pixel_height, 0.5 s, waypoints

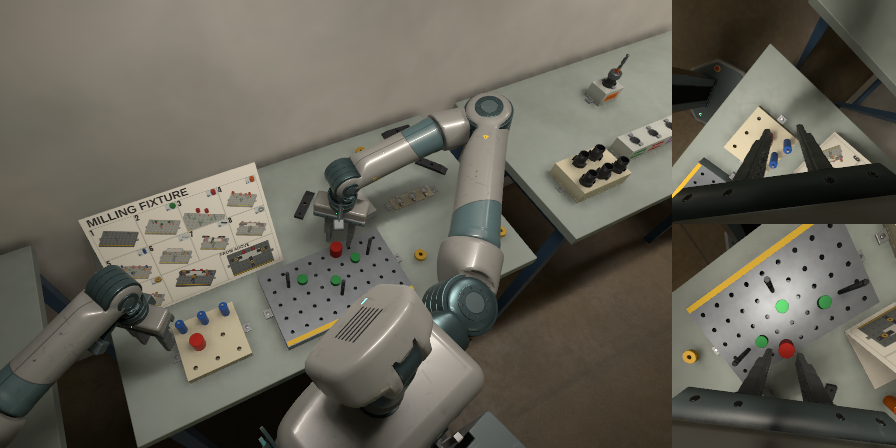R 48 1038 636, 0 100 0, -97 0 25, 43. L -359 997 336, 0 100 -1, -97 0 24, 47. Base. Camera 1136, 3 83 55, 100 -4 0

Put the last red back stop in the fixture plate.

R390221166500528500503 L193333095501501500500 B500501500
